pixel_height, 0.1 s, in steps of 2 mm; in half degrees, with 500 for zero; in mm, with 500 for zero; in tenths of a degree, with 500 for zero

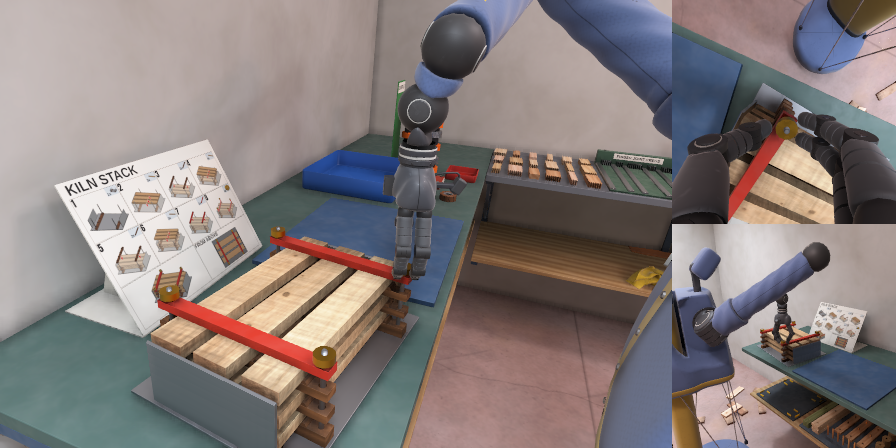R 139 362 706, 0 100 0, -2 0 -100, 32, tips 0 -27 177, 15 27 178, -15 27 178. Base. Camera 1372, 2 39 92, 100 -5 0

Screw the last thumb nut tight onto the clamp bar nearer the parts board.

R404260505500452500501t500501500i500499500m500500500 B500500500
